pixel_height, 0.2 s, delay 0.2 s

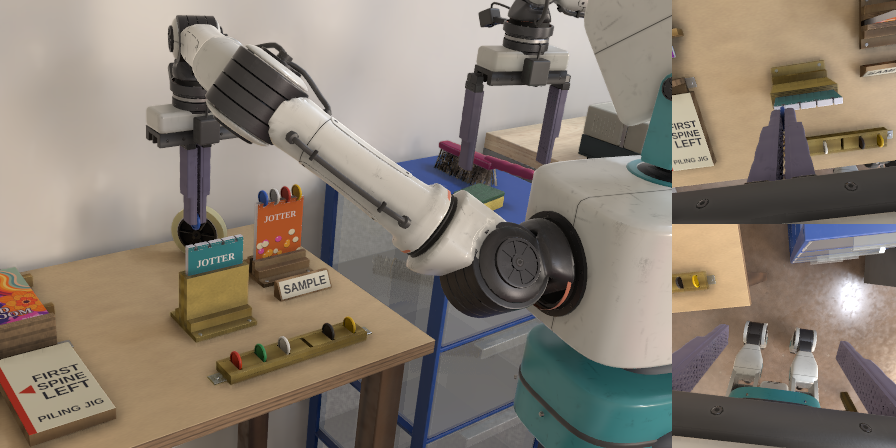R 286 376 1148, 0 100 0, 93 0 38, 128. L -173 479 1092, 0 100 0, 81 0 59, 3. Base. Camera 671, 3 40 92, 100 -8 0

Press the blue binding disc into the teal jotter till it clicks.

R505157295 L193223175500500500497 B500500500
